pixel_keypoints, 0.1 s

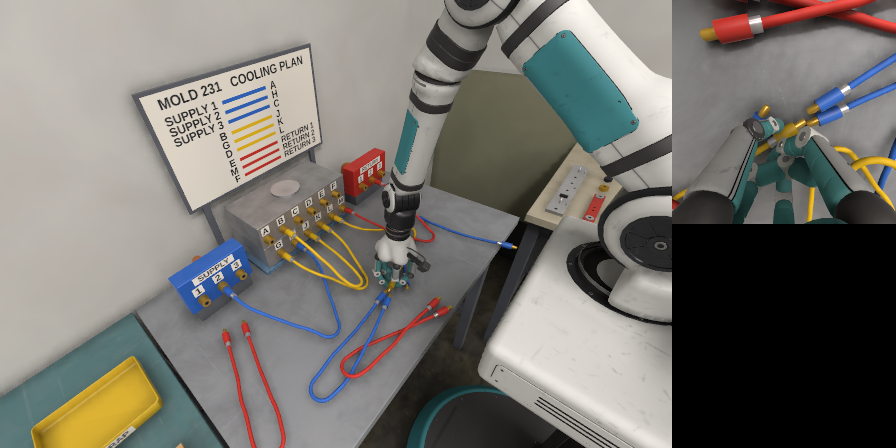R 153 152 837, 2 84 53, -91 -20 36, 17, tips 0 -14 149, -15 4 119, 10 15 149, -11 14 148, 21 7 91. Base. Camera 678, -9 -77 -63

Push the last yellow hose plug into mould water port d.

R559530501559585504552582498t500512493i499501498m496493499r503497499l500499503 B500500500
